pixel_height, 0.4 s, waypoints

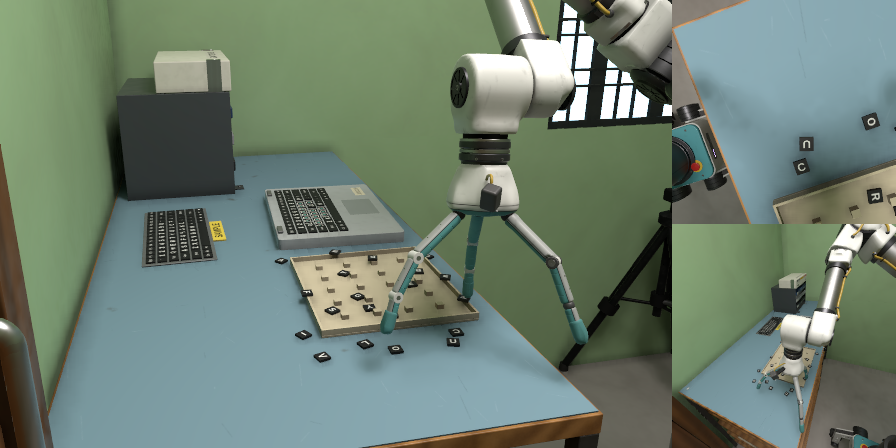R 171 382 714, -2 98 -19, -80 10 59, 175, tips 0 -124 183, 107 62 182, -107 62 182. Base. Camera 415, 0 33 95, 100 0 0

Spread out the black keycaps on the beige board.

R466331029500500500500t500500500i500500500m499500500 B500500500
